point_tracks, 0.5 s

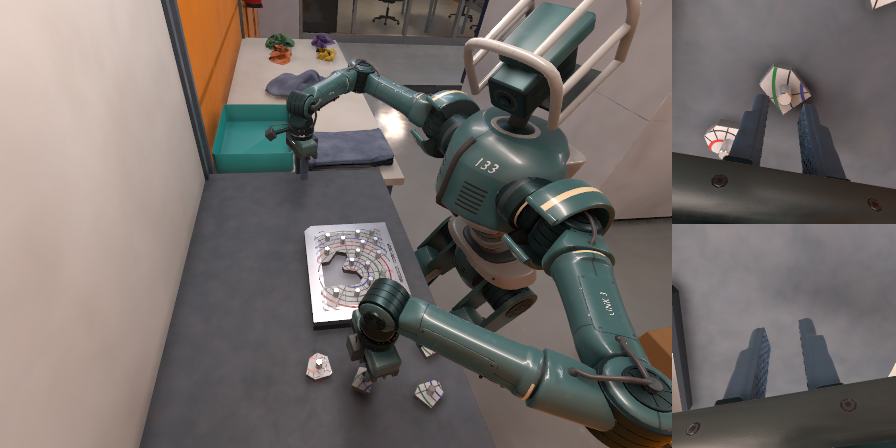R -104 -153 1000, -7 74 67, -49 -60 62, 26. L 60 271 634, -6 73 68, 29 66 -69, 26. Base. Camera 693, 6 -74 -68
0: (300.3, 135.0, 0.920)
1: (303.7, 175.8, 0.985)
2: (297.1, 168.0, 1.014)
10: (375.1, 333.7, 0.552)
11: (370.7, 377.6, 0.618)
12: (362.2, 354.4, 0.650)
base: (0.000, 0.000, 0.000)

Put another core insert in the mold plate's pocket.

0: (300.3, 135.0, 0.920)
1: (303.7, 175.8, 0.985)
2: (297.2, 168.0, 1.014)
10: (374.5, 336.0, 0.559)
11: (370.1, 379.4, 0.625)
12: (361.7, 356.4, 0.656)
